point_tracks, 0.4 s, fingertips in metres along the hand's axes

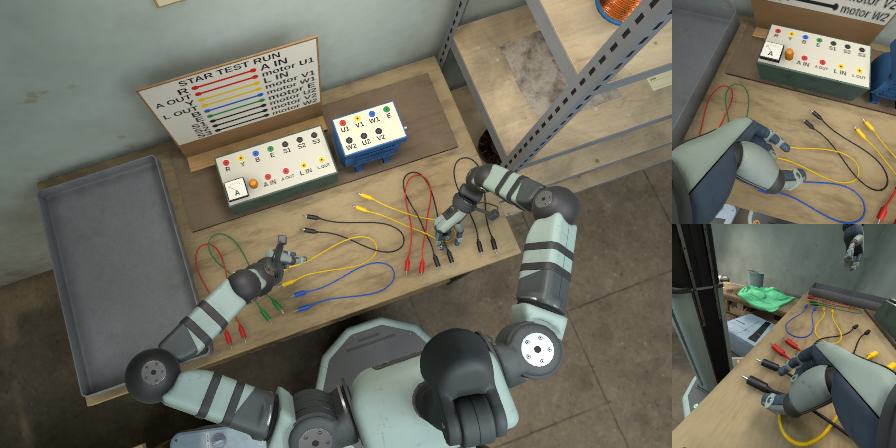R 309 56 1441, 18 76 62, -96 28 -7, 18, tips 12 18 105, 13 61 105, 6 36 62, -8 34 55. L -93 79 1274, 74 -2 67, 66 22 -72, 17, tips 12 -19 105, 13 -60 105, 6 -37 63, -9 -34 56. Base. Camera 2268, 0 -24 -97
0: (446.0, 209.5, 1.366)
1: (454.7, 241.7, 1.442)
2: (441.6, 245.6, 1.440)
3 thumb: (0.012, 0.018, 0.105)
4 index: (0.013, 0.061, 0.105)
5 middle: (0.006, 0.036, 0.062)
6 ring: (-0.008, 0.034, 0.055)
10: (254.4, 258.8, 1.193)
11: (301.0, 257.7, 1.261)
12: (291.6, 253.7, 1.287)
13 thumb: (0.012, -0.019, 0.105)
14 index: (0.013, -0.060, 0.105)
15 middle: (0.006, -0.037, 0.063)
16 ring: (-0.009, -0.034, 0.056)
base: (0.000, 0.000, 0.000)

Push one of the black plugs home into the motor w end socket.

0: (448.1, 210.0, 1.350)
1: (455.5, 242.8, 1.427)
2: (444.3, 246.1, 1.425)
3 thumb: (0.013, 0.024, 0.104)
4 index: (0.013, 0.055, 0.105)
5 middle: (0.005, 0.036, 0.062)
6 ring: (-0.008, 0.034, 0.056)
10: (254.3, 258.8, 1.194)
11: (301.0, 257.8, 1.261)
12: (291.6, 253.8, 1.288)
14 index: (0.013, -0.061, 0.105)
15 middle: (0.005, -0.037, 0.063)
16 ring: (-0.009, -0.034, 0.055)
